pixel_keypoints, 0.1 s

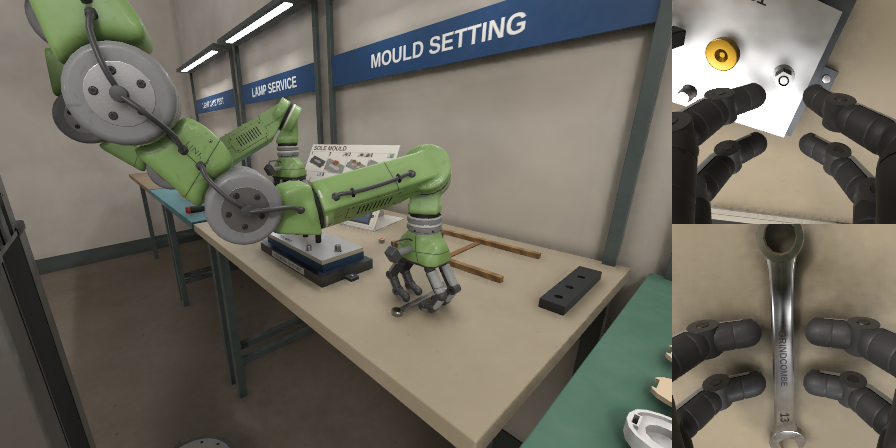R 163 153 614, 4 96 29, -61 -21 76, 24, tips 18 -20 130, 18 20 130, -18 20 130, -18 -20 130. L -126 -40 906, 3 96 29, -84 -13 52, 23, tips 19 19 146, 18 -20 147, -18 -19 146, -18 19 147. Base. Camera 325, -3 -96 -29

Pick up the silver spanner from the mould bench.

R585531501590623505575611497t500504500i500496500m500497500r500503500 L452414500451476498460479502t500501501i500500500m500500500r500500500 B500500500
